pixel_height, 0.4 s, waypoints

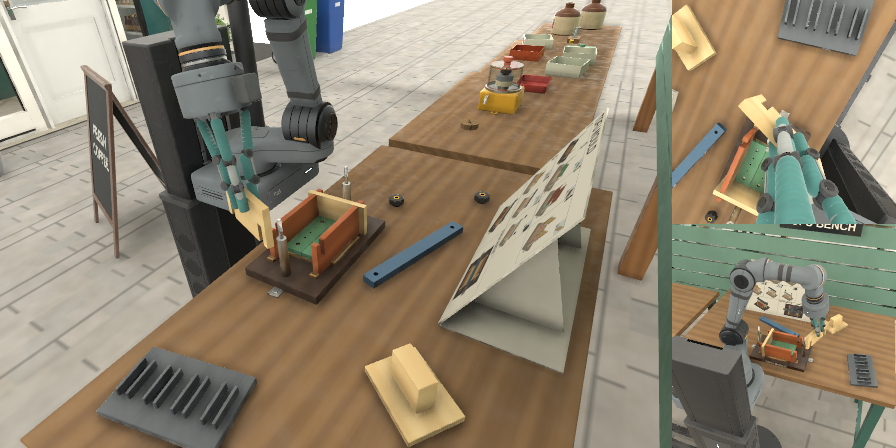R -158 335 568, 15 96 -23, -81 -1 -59, 19. Base. Camera 546, -2 56 83, 100 4 0

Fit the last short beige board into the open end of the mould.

R278182211501467500491 B500500500
